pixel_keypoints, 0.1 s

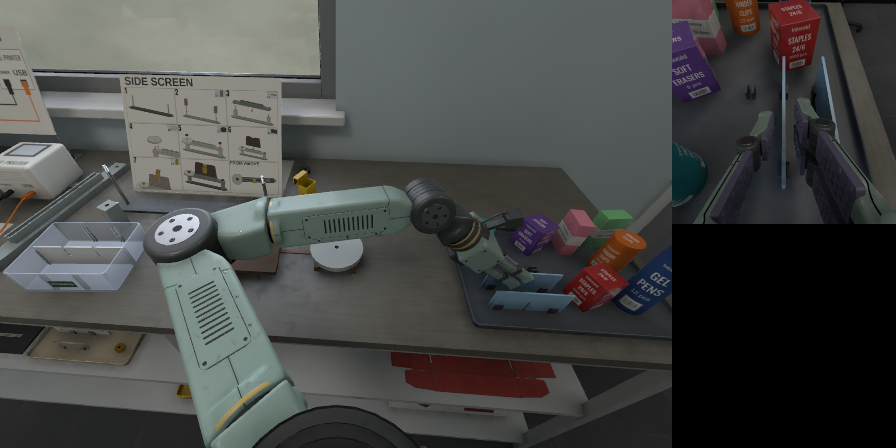R 336 90 554, 79 49 38, -7 69 -72, 19. Base. Head 0 44. Camera 509, 0 -72 -69

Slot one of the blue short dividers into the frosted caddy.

R637526500674563488677575512 B500500500
